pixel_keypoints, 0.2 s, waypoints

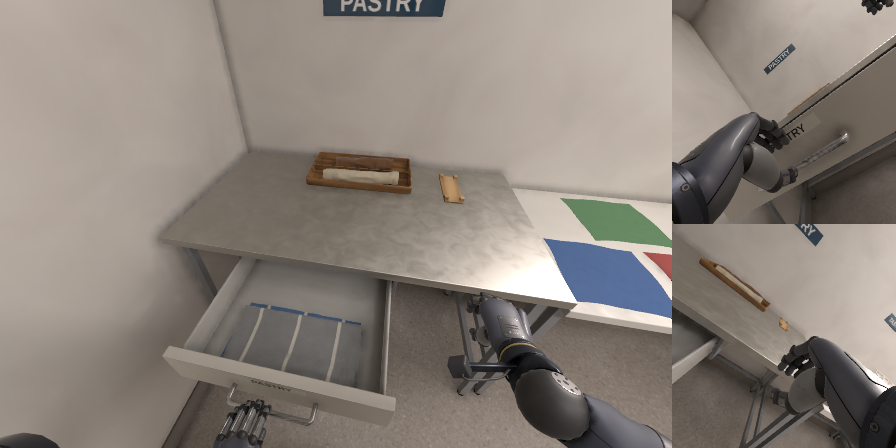R 291 203 548, 9 39 92, 18 -91 37, 28, tips 15 25 124, 21 68 125, 4 68 125, -13 69 121, -28 71 110. L -151 410 537, 15 0 99, -13 99 2, 35, tips 15 -22 124, 21 -72 125, 4 -72 125, -12 -73 122, -27 -75 109. Base. Head 11 40. Camera 1450, 0 -77 -64

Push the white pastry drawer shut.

R670638496641658500641626495t500499500i500500500m500500500r500500500l500500500 L397869518426817514429774515t500500500l500500500 E500500
